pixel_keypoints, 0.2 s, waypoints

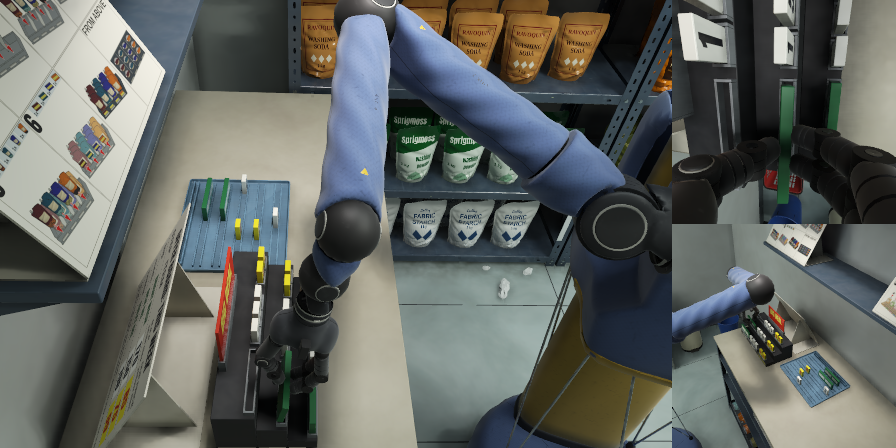R -86 270 1009, -26 74 62, 96 20 17, 7, tips 0 -14 176, 15 15 178, -15 16 178. Base. Camera 1037, 5 -71 -70

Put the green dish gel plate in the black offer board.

R466664502446724503457726501t500510496i500491497m500492497 B500500500
